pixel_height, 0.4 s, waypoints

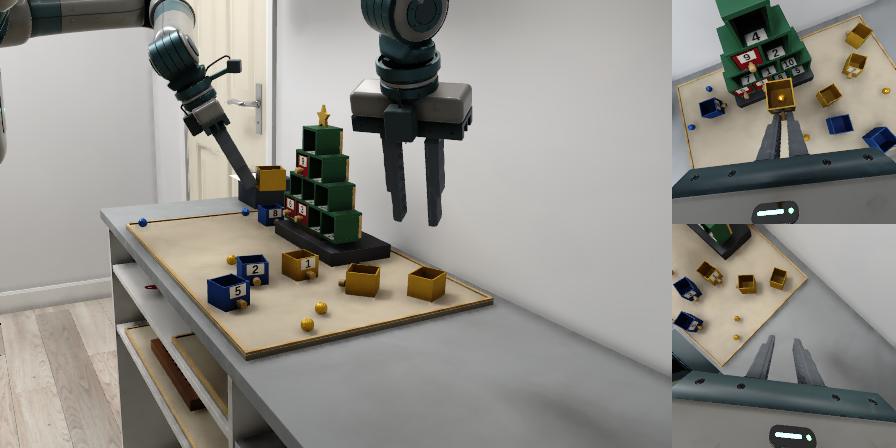R 108 189 763, 16 93 34, 91 0 -42, 34. L -159 238 1165, 48 87 14, 28 0 -96, 11. Base. Camera 395, 1 26 96, 100 -3 0

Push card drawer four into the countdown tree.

R416210207 L265146221501473500489 B500500500
